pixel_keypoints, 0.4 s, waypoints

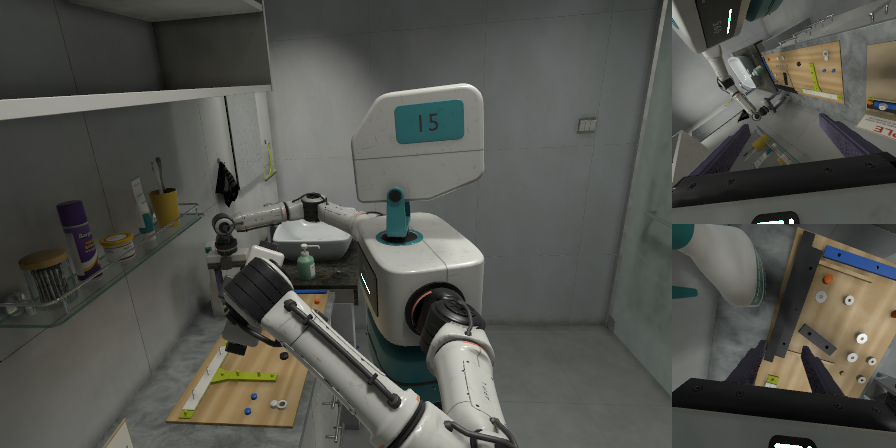R -336 245 1363, 7 94 33, 100 -8 0, 65. L -148 127 700, -24 20 95, -26 93 -26, 128. Base. Camera 765, -7 -94 -33

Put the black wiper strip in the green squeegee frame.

R394581512388628517412629507 L417606500 B500500500
